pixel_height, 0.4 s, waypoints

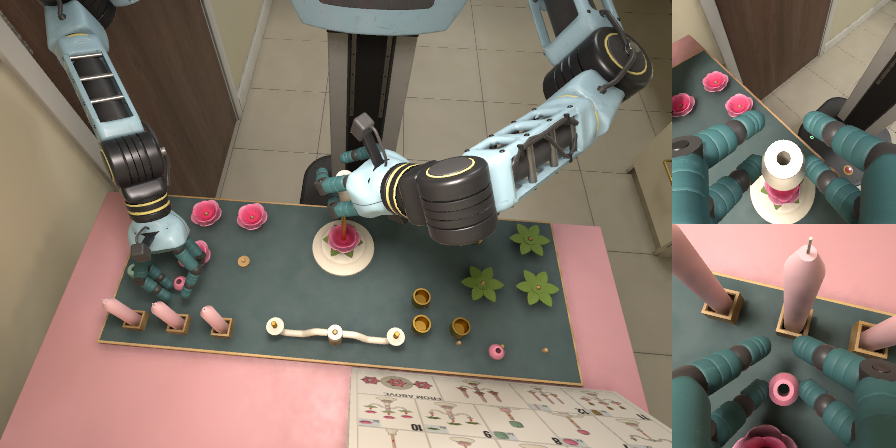R -268 631 232, 9 83 -55, -99 0 -17, 14, tips 19 -16 130, 19 13 129, -19 18 131, -19 -18 131. L 5 467 334, -49 64 58, 76 0 64, 25, tips 19 21 131, 19 -21 131, -19 -21 131, -19 21 131. Base. Camera 696, -1 87 48, 100 1 0

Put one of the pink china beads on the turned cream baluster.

R176285065500500500499t500500500i500501500m500496498r500504498 L340203158500500500499t500500500i500500500m500516494r500484495 B500500500
